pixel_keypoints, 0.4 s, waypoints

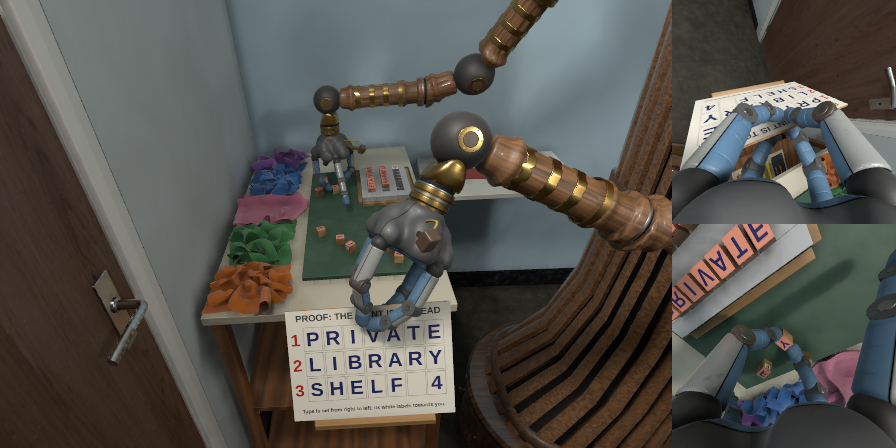R -2 -130 1386, 9 83 56, -97 20 -15, 18, tips 0 -18 180, 145 0 159, 0 20 181, -144 0 159. L 49 137 612, -44 89 11, -66 -24 -71, 4, tips 0 12 175, 11 0 175, 0 -12 176, -11 -1 176. Base. Camera 1484, -8 -83 -55

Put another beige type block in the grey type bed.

R495383494502432493495434495t500501498i496500503m500497497r502500502 L570529498528637502536639497t495478485i466482470m517538466r533516472 B500501500
